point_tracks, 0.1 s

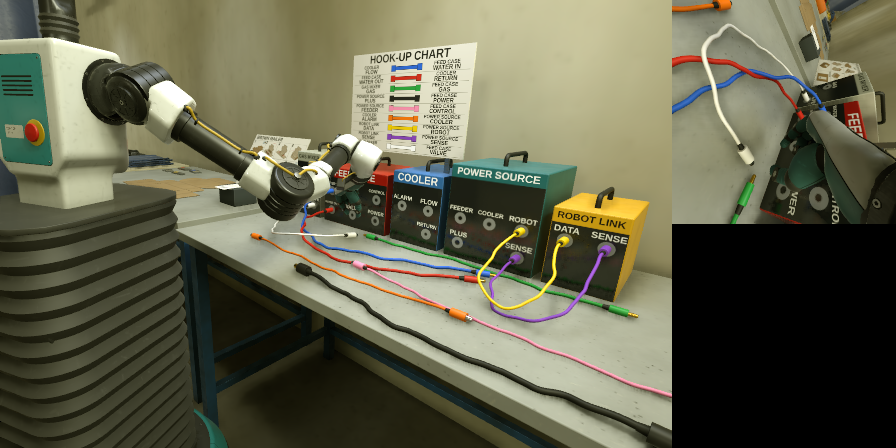R 50 -37 1196, 27 79 55, -72 -21 66, 17, tips 15 24 124, 15 69 125, 7 43 74, -10 40 66, -21 39 59. Base. Camera 377, 3 -96 -28
0: (341.2, 178.5, 1.130)
1: (355.5, 212.5, 1.183)
2: (346.6, 210.2, 1.208)
3: (0.015, 0.024, 0.124)
4: (0.015, 0.069, 0.125)
5: (0.007, 0.043, 0.074)
6: (-0.010, 0.040, 0.066)
7: (-0.021, 0.039, 0.059)
base: (0.000, 0.000, 0.000)

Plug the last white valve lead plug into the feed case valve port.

0: (341.1, 178.4, 1.131)
1: (355.5, 212.5, 1.184)
2: (346.9, 210.2, 1.208)
3: (0.015, 0.025, 0.124)
4: (0.015, 0.068, 0.125)
7: (-0.021, 0.039, 0.060)
